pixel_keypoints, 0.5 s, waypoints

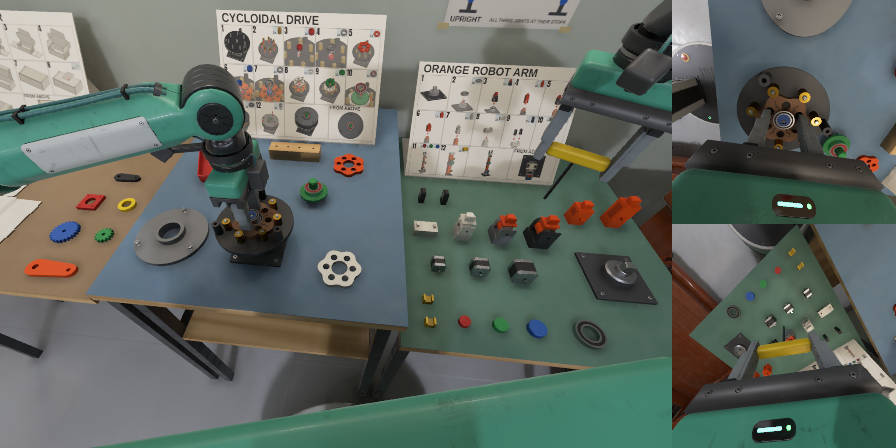R 324 -87 403, -1 63 77, -83 -44 35, 71. L -154 -19 532, 0 64 77, 11 -77 63, 39. Base. Camera 491, 0 -64 -77

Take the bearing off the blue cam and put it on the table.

R807266500770420504704387496 L396402495416476473412489520 B500500500
